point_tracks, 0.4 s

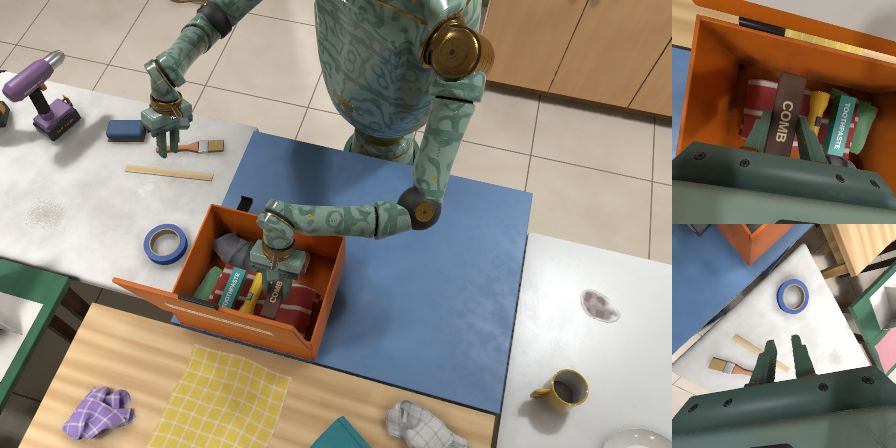R -403 -179 1423, -16 71 69, -65 45 -62, 22. L -134 150 1334, -9 76 65, -95 -25 16, 35. Base. Camera 1368, -2 -48 -88
0: (165.8, 106.8, 1.341)
1: (174.6, 145.6, 1.436)
2: (160.2, 152.1, 1.410)
10: (277.1, 250.8, 1.257)
11: (264.2, 286.2, 1.339)
12: (287.2, 292.8, 1.330)
base: (0.000, 0.000, 0.000)

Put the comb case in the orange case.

0: (166.0, 106.8, 1.341)
1: (174.8, 145.6, 1.436)
2: (160.4, 152.1, 1.410)
10: (279.2, 261.4, 1.306)
11: (266.9, 295.1, 1.387)
12: (288.0, 301.2, 1.379)
